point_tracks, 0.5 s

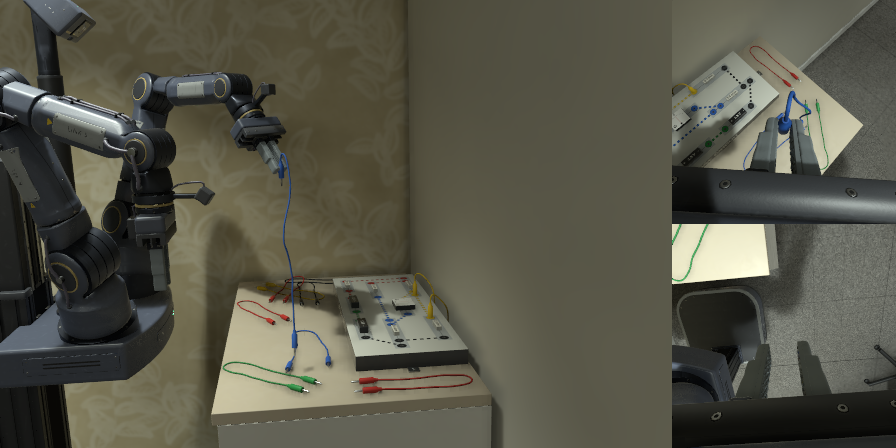R -298 97 1101, 4 98 20, 9 19 -98, 25. L -126 -125 1395, 49 82 -30, -70 17 -69, 11. Base. Camera 1371, -3 -98 -20
0: (154.3, 210.6, 1.078)
1: (163.5, 275.9, 1.123)
2: (158.9, 283.2, 1.079)
10: (252.4, 122.7, 1.431)
11: (271.6, 166.4, 1.385)
12: (282.6, 164.9, 1.406)
base: (0.000, 0.000, 0.000)

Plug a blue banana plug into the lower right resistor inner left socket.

0: (154.4, 210.6, 1.078)
1: (163.6, 275.9, 1.123)
2: (158.9, 283.3, 1.079)
10: (252.4, 122.7, 1.431)
11: (273.6, 166.1, 1.389)
12: (280.7, 165.1, 1.402)
